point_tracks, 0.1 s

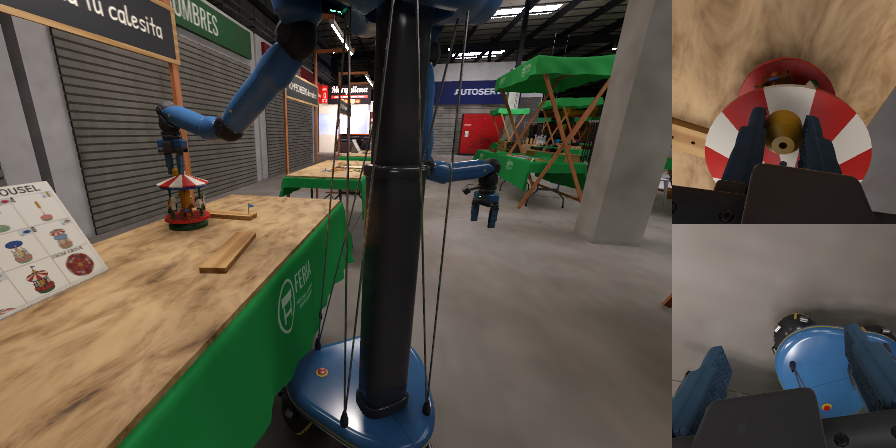R 612 -11 1291, 0 96 28, 24 28 -93, 94. L -636 -210 1228, -1 96 28, -100 -1 2, 30. Base. Camera 1168, 1 -96 -28
0: (485.5, 192.1, 1.257)
1: (472.5, 217.0, 1.344)
2: (491.1, 224.3, 1.238)
10: (170.8, 138.9, 1.195)
11: (168.9, 170.1, 1.228)
12: (181.2, 170.2, 1.227)
base: (0.000, 0.000, 0.000)

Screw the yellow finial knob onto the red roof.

10: (172.9, 132.0, 1.227)
11: (171.2, 162.6, 1.257)
12: (182.8, 162.5, 1.266)
